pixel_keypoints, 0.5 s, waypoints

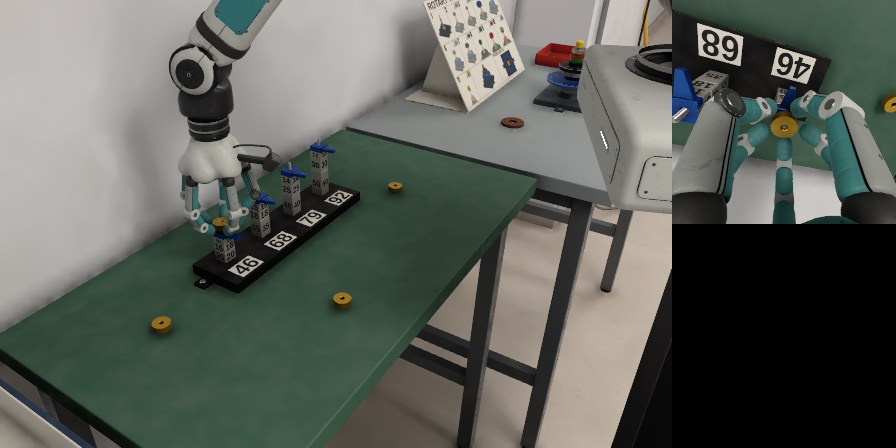R -184 -6 975, 1 85 52, -96 16 -24, 34, tips 0 -25 146, 23 -8 147, 15 20 146, -14 20 146, -24 -7 146. Base. Camera 599, -2 -85 -53

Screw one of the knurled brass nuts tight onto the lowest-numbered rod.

R376390502391481516379504487t500501499i500500500m499500500r499500500l500500501 B500500500
